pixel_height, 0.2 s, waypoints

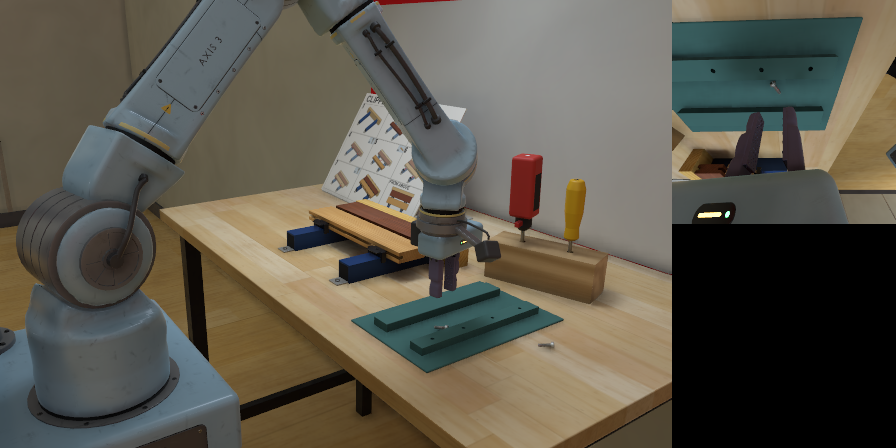R 147 354 802, 0 100 0, -72 0 -69, 24. Base. Camera 431, 0 31 95, 100 0 0

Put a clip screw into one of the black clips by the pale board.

R437293066500502500500 B500500500
